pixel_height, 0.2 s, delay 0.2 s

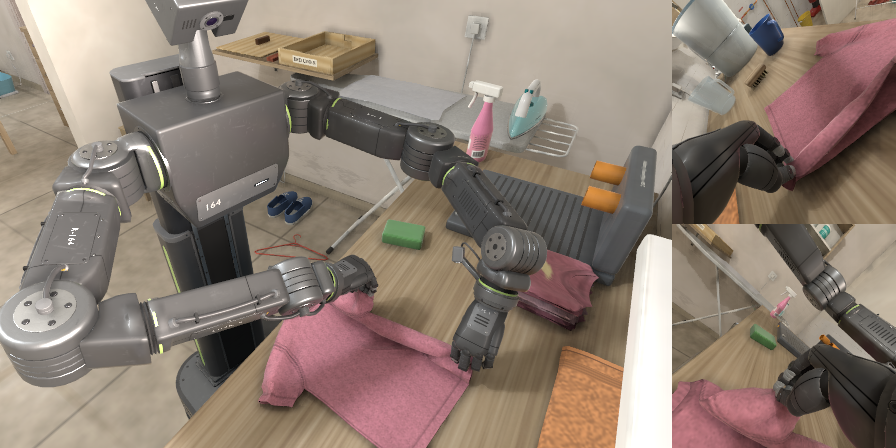R 35 570 533, 24 94 25, 65 -35 68, 0, tips 13 41 101, 18 46 105, 3 47 104, -11 43 103, -23 45 92. L 211 595 404, 8 99 11, 57 -14 81, 0, tips 14 -37 103, 18 -48 106, 3 -44 105, -11 -40 102, -23 -41 92. Base. Camera 647, 0 62 79, 100 0 0

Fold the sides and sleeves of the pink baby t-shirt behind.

R368274081491500508501t502505497i499494497m500498499r500500500l500500500 L466347061495500504500t501488495i499513495m500503499r500500500l500500500 B500500500
